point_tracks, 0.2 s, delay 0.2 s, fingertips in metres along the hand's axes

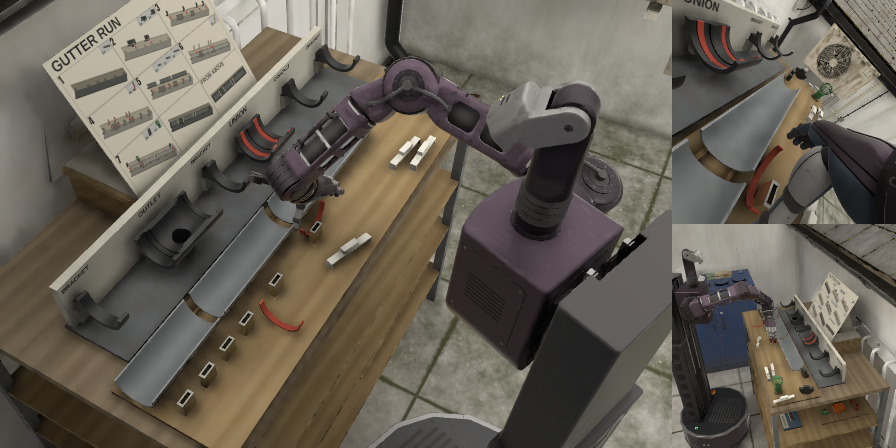R -47 -31 1405, -2 66 75, 51 -64 57, 81, tips 13 -18 99, 18 96 100, 3 96 101, -10 97 98, -24 94 81. Base. Camera 1116, 2 -66 -75
0: (310.8, 164.2, 1.315)
1: (297.6, 223.8, 1.377)
2: (324.3, 191.9, 1.434)
3 thumb: (0.013, -0.018, 0.099)
4 index: (0.018, 0.096, 0.100)
5 middle: (0.003, 0.096, 0.101)
6 ring: (-0.010, 0.097, 0.098)
7 little: (-0.024, 0.094, 0.081)
base: (0.000, 0.000, 0.000)

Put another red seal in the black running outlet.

0: (310.9, 174.3, 1.334)
1: (297.5, 232.7, 1.396)
2: (323.8, 201.0, 1.454)
3 thumb: (0.013, -0.017, 0.100)
5 middle: (0.004, 0.097, 0.102)
6 ring: (-0.011, 0.097, 0.098)
7 little: (-0.024, 0.094, 0.082)
